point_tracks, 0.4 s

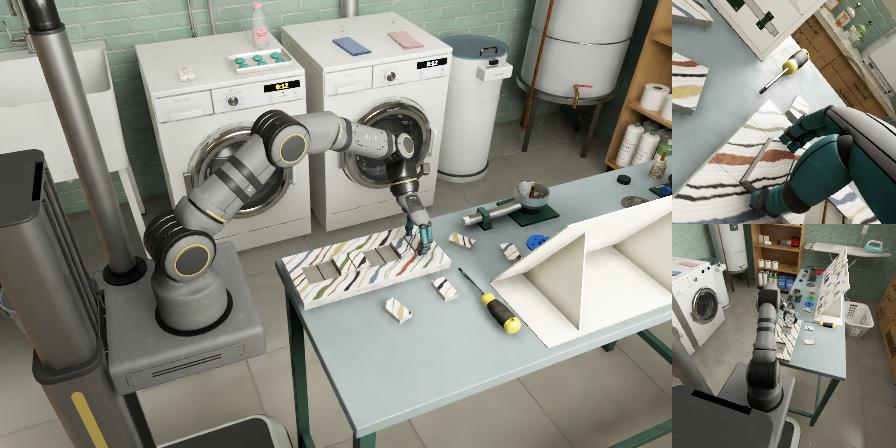R 183 40 1244, 0 80 60, 38 56 -73, 52, tips 12 7 104, 18 71 106, 4 71 106. Base. Camera 823, -1 -79 -61
0: (420.9, 197.0, 1.171)
1: (408.1, 231.6, 1.270)
2: (423.6, 250.0, 1.217)
3: (0.012, 0.007, 0.104)
4: (0.018, 0.071, 0.106)
5: (0.004, 0.071, 0.106)
base: (0.000, 0.000, 0.000)

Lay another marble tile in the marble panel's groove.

0: (420.9, 197.2, 1.171)
1: (407.8, 231.5, 1.271)
2: (423.8, 250.4, 1.216)
3: (0.012, 0.005, 0.104)
4: (0.018, 0.073, 0.106)
5: (0.004, 0.073, 0.106)
